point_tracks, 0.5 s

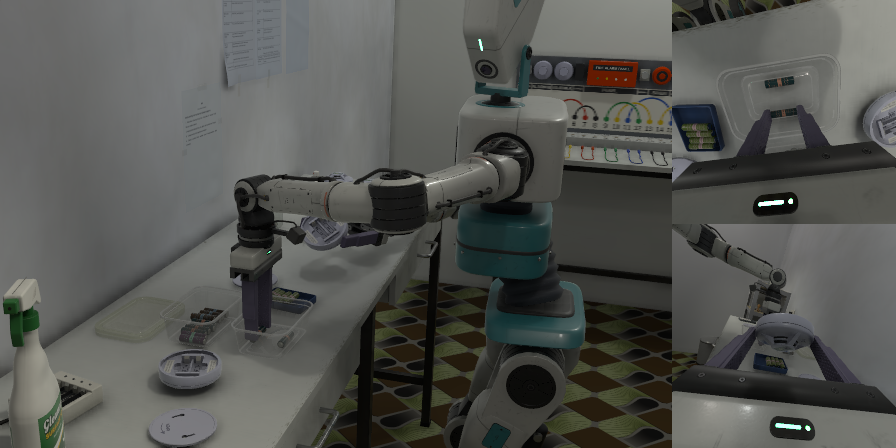R -23 18 1687, -58 9 -81, -78 -35 52, 102. L -146 193 1457, -1 95 30, -32 28 -90, 48. Base. Camera 648, 2 -95 -30
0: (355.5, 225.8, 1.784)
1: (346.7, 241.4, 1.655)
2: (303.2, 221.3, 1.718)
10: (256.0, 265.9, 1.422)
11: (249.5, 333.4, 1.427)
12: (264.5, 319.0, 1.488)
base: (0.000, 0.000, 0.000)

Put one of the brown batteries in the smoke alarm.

0: (355.5, 225.8, 1.784)
1: (344.9, 240.5, 1.658)
2: (305.0, 221.9, 1.716)
10: (255.9, 261.0, 1.419)
11: (247.5, 330.3, 1.418)
12: (265.8, 312.9, 1.492)
